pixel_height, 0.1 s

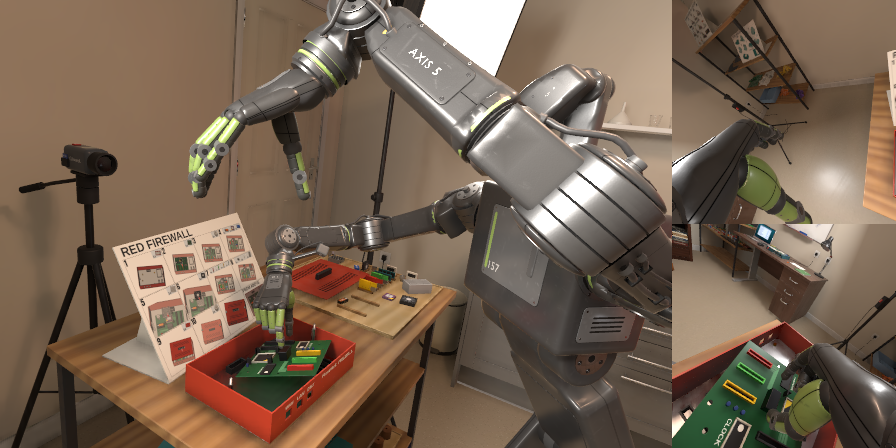R -60 476 815, 22 97 -14, -19 -10 -98, 28, tips 14 17 124, 15 76 126, 7 44 74, -10 41 65, -22 39 60. L -87 90 479, 0 100 0, 97 0 24, 96, tips 15 12 123, 21 -106 124, 4 -106 125, -13 -107 122, -28 -104 102. Base. Camera 568, 3 25 97, 99 -11 0

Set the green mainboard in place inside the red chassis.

R284339083501500499499t501501501i500499500m500500500r500499501l500500500 L254187478500500500500 B500500500
